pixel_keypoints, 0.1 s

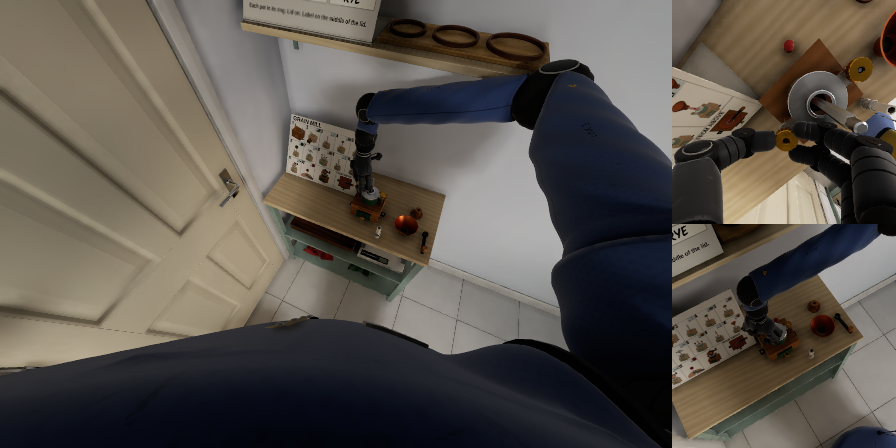R 104 -178 1013, -1 51 86, 30 82 -49, 15, tips 0 -20 158, 15 19 160, -15 17 159. Base. Camera 931, 0 -52 -86

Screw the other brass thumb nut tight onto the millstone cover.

R525413504521440500522444507t500505498i500494497m500497499 B500500500
